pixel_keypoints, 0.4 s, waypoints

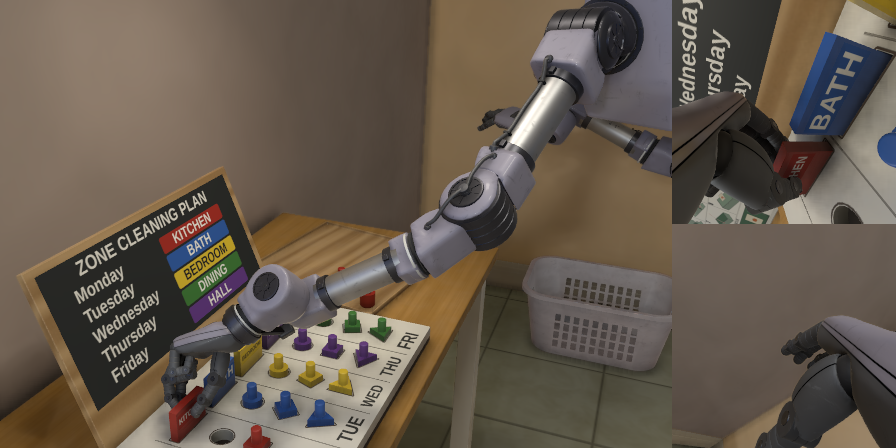R 429 -219 1939, -8 42 90, -60 -74 30, 96, tips 15 -12 123, 26 105 124, 5 106 125, -16 106 122, -40 102 103. L -225 275 1112, -26 95 -18, 89 17 -42, 14, tips 15 -31 124, 22 -60 125, 5 -59 126, -12 -43 55, -28 -40 51. Base. Camera 745, 0 -92 -38

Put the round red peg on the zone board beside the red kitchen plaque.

R673337500 L375650499364771496340759501t500504500i501494500m500493500r500503509l500502507
